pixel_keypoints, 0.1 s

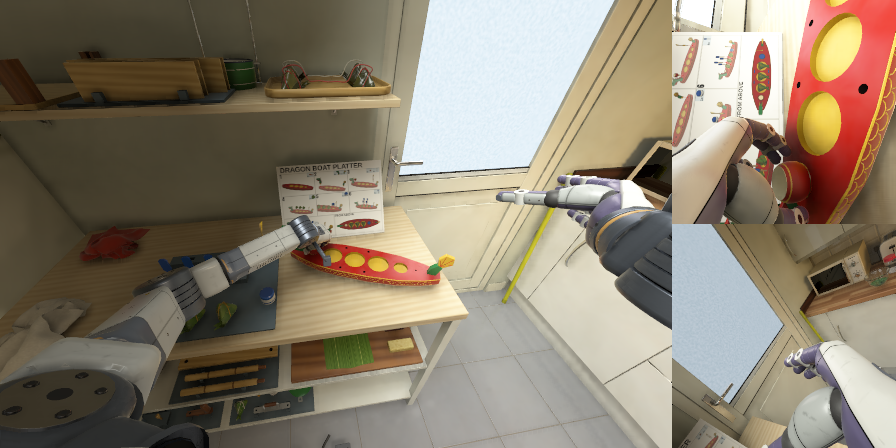R 299 -50 362, -29 -29 91, 95 -20 24, 96, tips 15 -12 123, 21 106 124, 4 106 125, -13 107 122, -28 104 102. L -78 83 873, -36 49 80, -70 42 -58, 55, tips 15 -12 124, 24 -82 125, 6 -82 126, -10 -40 61, -22 -40 55. Base. Head 24 38. Camera 672, 0 -79 -62

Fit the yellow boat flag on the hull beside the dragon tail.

R819476499 L488502480470533485484521479t500500500i500501500m500499500r500500502l500500504 B500500500
